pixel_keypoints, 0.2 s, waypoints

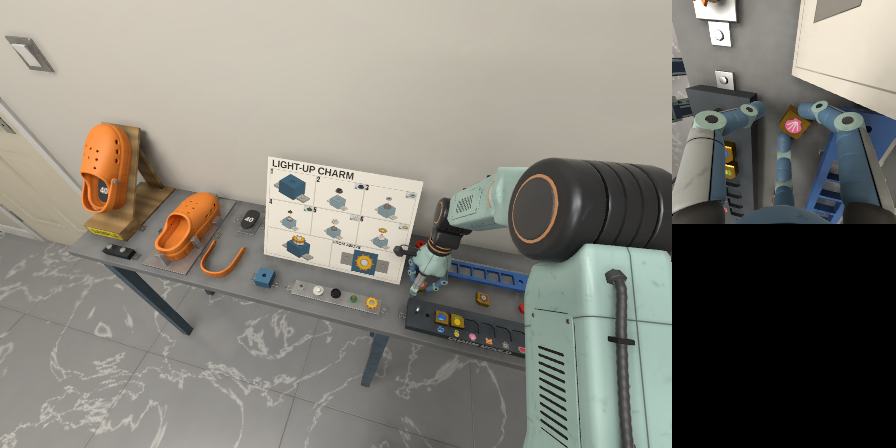R 232 172 786, -12 76 64, 62 -45 64, 41, tips 0 -32 147, 24 13 147, -23 14 147. Base. Camera 730, 0 -65 -76

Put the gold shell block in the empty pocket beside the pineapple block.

R596547500578597507585583493i495497499m504498500 B500500500
